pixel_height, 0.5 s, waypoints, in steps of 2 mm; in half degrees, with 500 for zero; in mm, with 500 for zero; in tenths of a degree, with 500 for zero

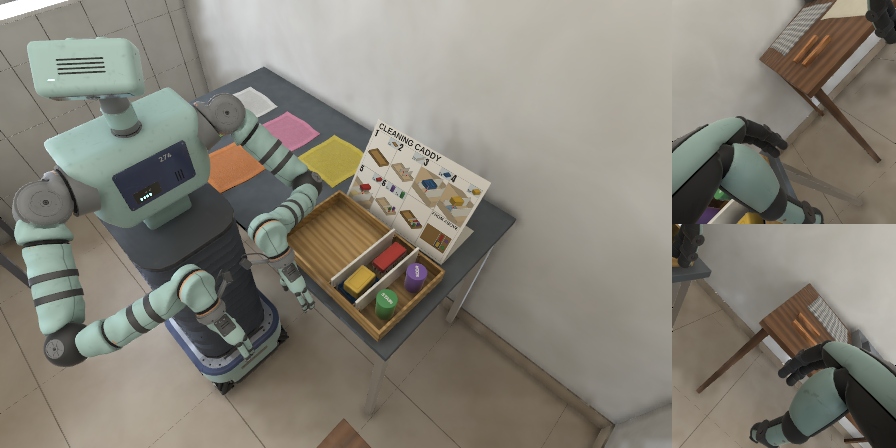R -230 910 359, 0 100 0, 71 0 -71, 53, tips 13 7 105, 18 72 105, 3 73 105. L -104 911 483, 0 100 0, -70 0 71, 68, tips 13 1 105, 18 -80 105, 3 -80 106. Base. Camera 1858, 0 78 62, 100 0 0

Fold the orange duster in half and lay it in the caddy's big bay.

R238342474500500500501t500500500i500500500m500500500 L293296474500500500500t500500500i500499500m500500500 B464451619
